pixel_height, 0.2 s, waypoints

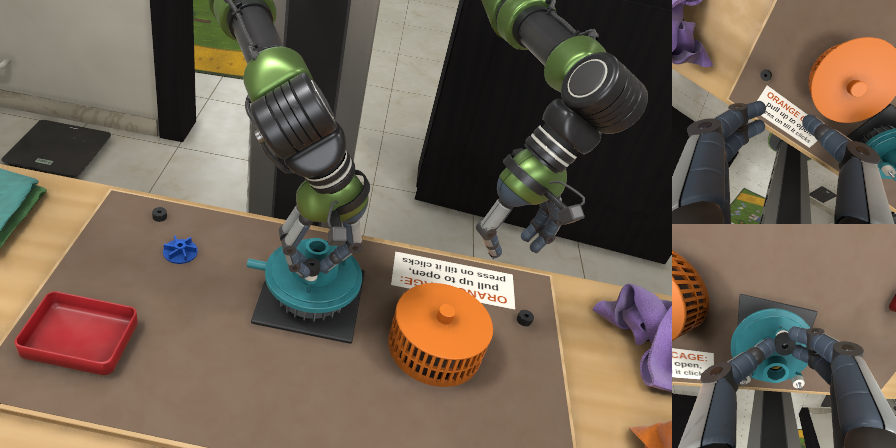R 42 609 621, -11 99 -3, -98 -12 -17, 14, tips 0 -16 145, 12 13 146, -12 15 146. L 317 568 652, 11 99 5, -93 12 -36, 41, tips 0 29 146, 12 -28 147, -12 -28 147. Base. Camera 740, 8 65 75, 99 -12 0

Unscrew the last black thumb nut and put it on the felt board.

R312262131501380500486t500508497i500495498m500495499 L514241173500500500499t500500500m500500500 B500501500
